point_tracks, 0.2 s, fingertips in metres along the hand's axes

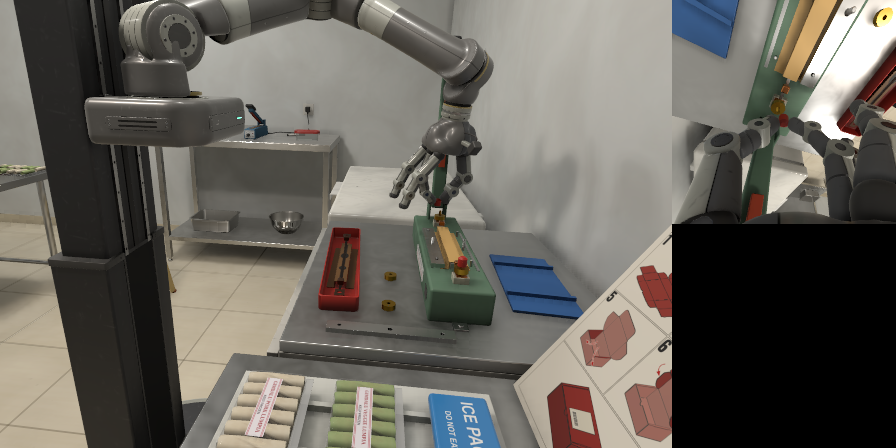R 235 -66 953, -9 90 44, -97 2 -24, 10, tips 0 -18 176, 30 95 176, 0 15 178, -30 95 176. Base. Camera 366, 3 -95 -32
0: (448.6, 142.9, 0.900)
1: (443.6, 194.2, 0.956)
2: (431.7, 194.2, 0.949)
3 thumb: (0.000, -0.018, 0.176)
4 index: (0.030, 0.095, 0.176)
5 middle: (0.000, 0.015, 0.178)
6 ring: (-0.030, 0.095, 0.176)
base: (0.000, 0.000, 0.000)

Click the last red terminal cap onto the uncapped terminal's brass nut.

0: (450.7, 146.7, 0.903)
1: (444.3, 197.5, 0.958)
2: (436.4, 197.7, 0.954)
3 thumb: (0.000, -0.012, 0.174)
5 middle: (0.000, 0.007, 0.175)
